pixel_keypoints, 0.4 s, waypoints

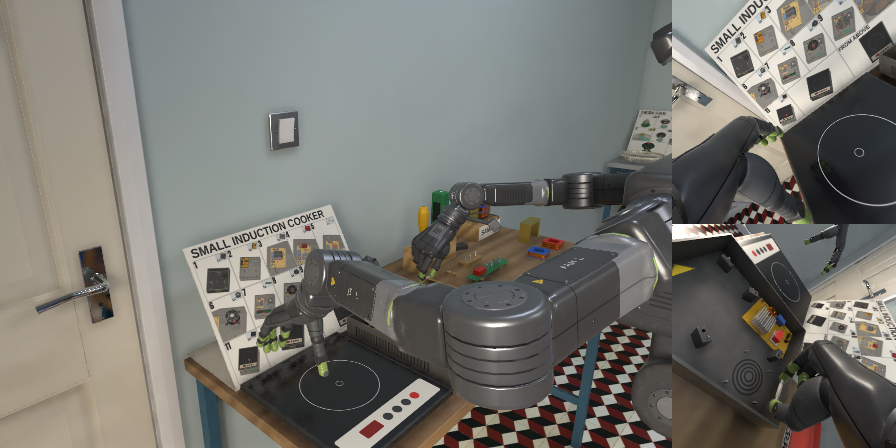R 228 130 1246, -16 86 48, -71 24 -66, 15, tips 15 26 124, 16 66 125, 6 45 62, -11 43 56, -22 42 51. L -62 229 869, 2 95 32, 70 22 -68, 96, tips 15 12 123, 21 -106 124, 4 -106 125, -13 -107 122, -28 -104 102. Base. Camera 627, -2 -95 -32

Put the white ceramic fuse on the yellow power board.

R549543425542604425536609432t501511497i501489497m500500500r500499500l501499500 L461602500486714500443675500 B500500500
